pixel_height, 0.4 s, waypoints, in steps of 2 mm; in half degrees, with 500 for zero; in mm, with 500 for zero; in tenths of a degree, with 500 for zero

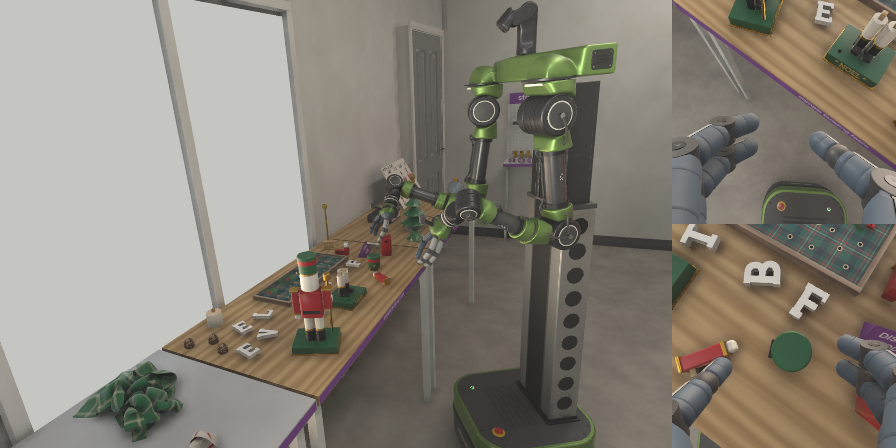R 122 597 1711, -48 88 -7, -15 -1 99, 87, tips 0 -53 146, 12 52 147, -12 51 147. L 231 533 1267, -57 82 -5, -8 0 100, 42, tips 0 30 145, 12 -29 147, -12 -29 147. Base. Camera 1597, -3 30 95, 100 9 0

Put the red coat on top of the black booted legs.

R391227490499535507500t500501500i500500500m500500500 L420257532500500500499t500500500i500500500m500500500
